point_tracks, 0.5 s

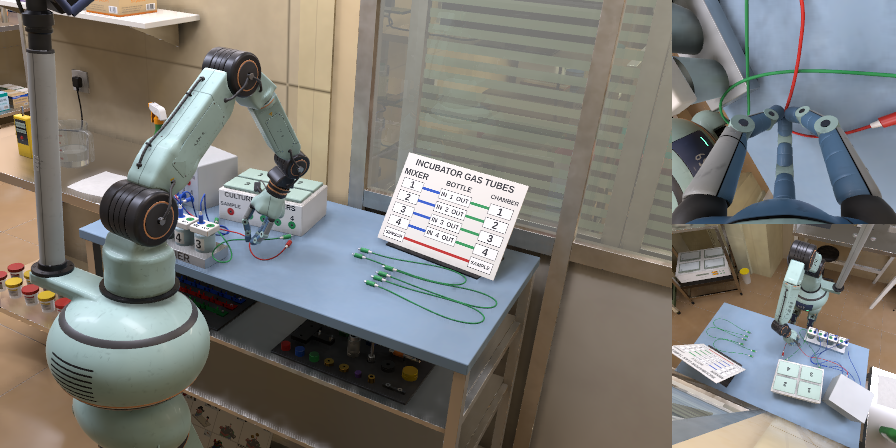R -230 39 1908, -45 82 35, 89 41 21, 0, tips 0 -8 149, 6 6 148, -6 5 147. Base. Camera 897, 5 -91 -42
0: (269.8, 201.1, 1.866)
1: (248.1, 235.7, 1.906)
2: (254.9, 238.7, 1.910)
3: (0.000, -0.008, 0.149)
4: (0.006, 0.006, 0.148)
5: (-0.006, 0.005, 0.147)
base: (0.000, 0.000, 0.000)

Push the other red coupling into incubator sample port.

0: (270.9, 209.2, 1.875)
1: (249.5, 242.6, 1.920)
2: (256.0, 245.7, 1.923)
3: (0.000, 0.001, 0.145)
4: (0.000, 0.000, 0.144)
5: (-0.001, 0.001, 0.144)
